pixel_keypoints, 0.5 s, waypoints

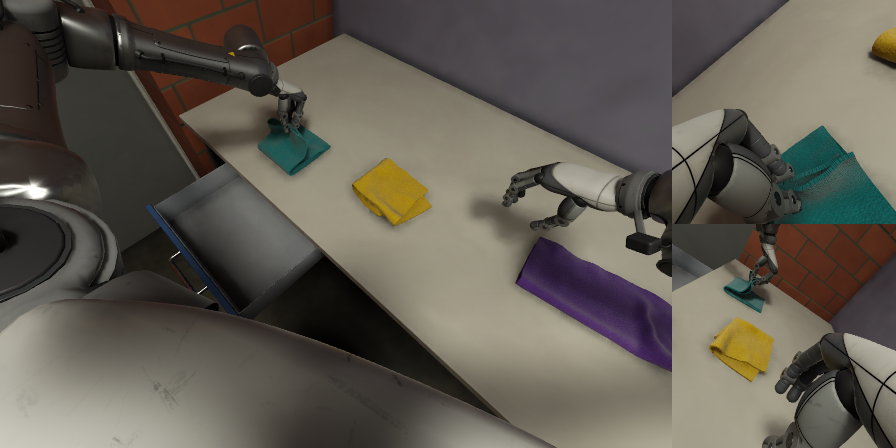R 359 -23 534, -8 41 91, -53 -79 31, 45, tips 14 20 134, 25 81 135, 6 81 135, -12 82 131. L -126 -272 790, -12 63 77, -70 49 -52, 2, tips 16 -37 136, 24 -56 136, 7 -56 137, -11 -51 132. Base. Head 22 58. Camera 1429, 0 -53 -85

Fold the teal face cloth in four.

R740427500700502499673459502t500500500i500500500m500500500r500500500 L470298565464360553467359549t504473490i498515494m499509496r500500500
